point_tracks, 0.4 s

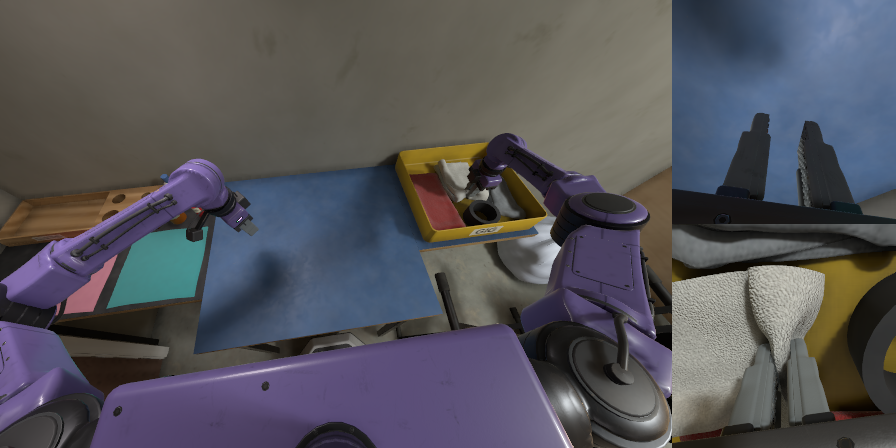R 491 -118 820, 4 45 89, 14 88 -45, 12. L -242 8 621, 11 42 90, -75 -56 35, 25. Base. Head -8 58. Camera 671, 0 -53 -85
0: (487.6, 168.9, 0.712)
1: (467.3, 187.1, 0.827)
2: (470.9, 194.3, 0.812)
10: (223.1, 204.5, 0.513)
11: (242.7, 221.2, 0.629)
12: (252.5, 230.4, 0.613)
base: (0.000, 0.000, 0.000)
head: (-0.141, 1.011)

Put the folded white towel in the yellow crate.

0: (487.3, 169.3, 0.713)
1: (467.4, 188.1, 0.827)
2: (470.7, 194.6, 0.813)
10: (223.2, 204.4, 0.513)
11: (242.7, 221.1, 0.629)
12: (252.5, 230.3, 0.613)
